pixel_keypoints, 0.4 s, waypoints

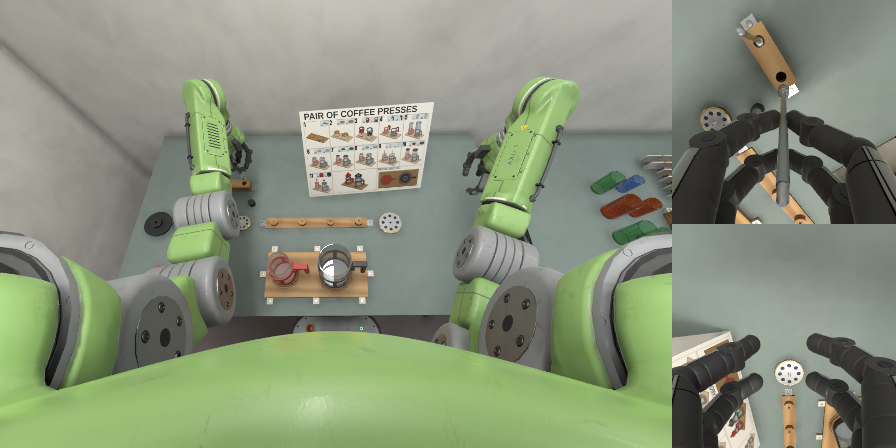R 374 -116 701, 0 40 92, 0 92 -40, 37, tips 18 -27 146, 18 27 146, -18 27 146, -18 -27 146. L -308 -191 840, 0 40 92, 55 -76 34, 1, tips 18 7 147, 18 -9 147, -18 -6 145, -18 6 145. Base. Head 0 66. Camera 856, 0 -40 -91

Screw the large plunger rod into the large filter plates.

R663391500636423498639446503i500500500m500500500r500500500 L436389473445426474443427480t500491496i500513494m500509496r500491496 B500500500 E500500
